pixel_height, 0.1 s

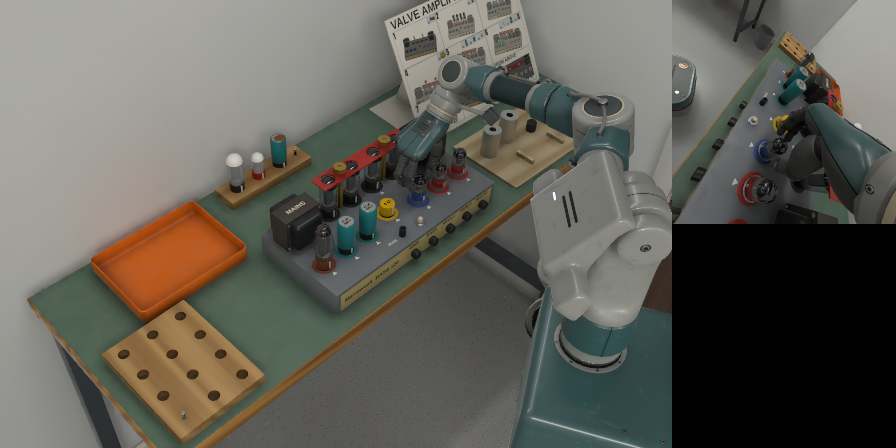R 164 1058 1199, -2 100 1, -78 -1 -63, 33, tips 14 21 124, 24 70 126, 6 68 125, -10 42 57, -22 41 52. Base. Camera 1175, 0 70 71, 100 0 0

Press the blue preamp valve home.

R418171135500500500503t501501501i500502500m501504501r500499504l501498506 B500500500
